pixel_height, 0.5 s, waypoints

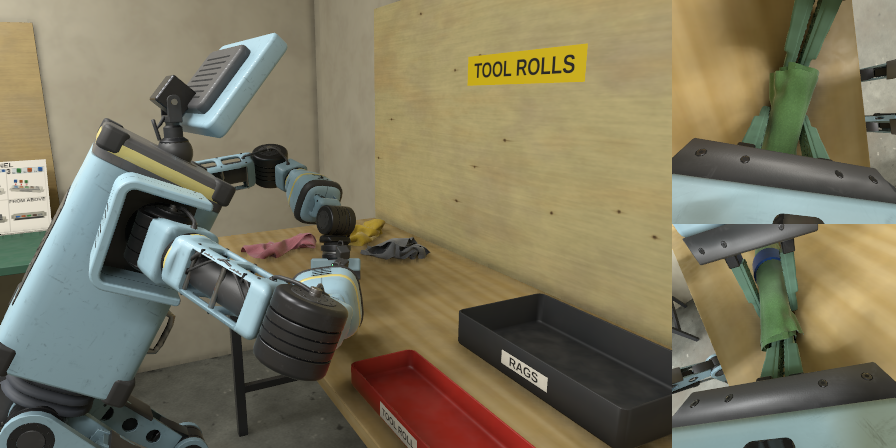R -14 482 1069, 5 64 76, 100 0 -6, 4. L -12 483 1135, -2 95 -31, -100 -1 5, 39. Base. Camera 501, -1 24 97, 100 2 0

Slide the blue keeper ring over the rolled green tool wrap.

R335322019500500500503 L335311018500500500499 B500500500
